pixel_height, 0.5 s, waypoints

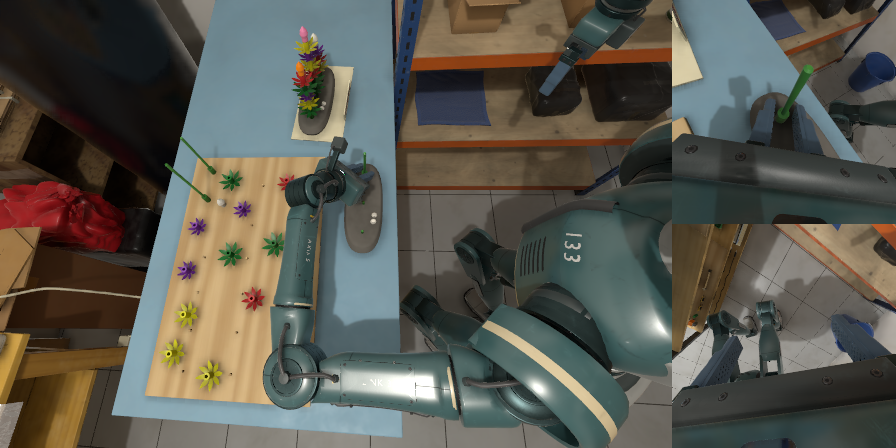R 404 480 472, 0 100 0, 74 0 68, 110. L 12 632 353, 53 65 55, 72 0 -69, 23. Base. Camera 681, -8 94 33, 100 9 0

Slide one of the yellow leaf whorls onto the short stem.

R566069200 L359173057500500500507 B500500500
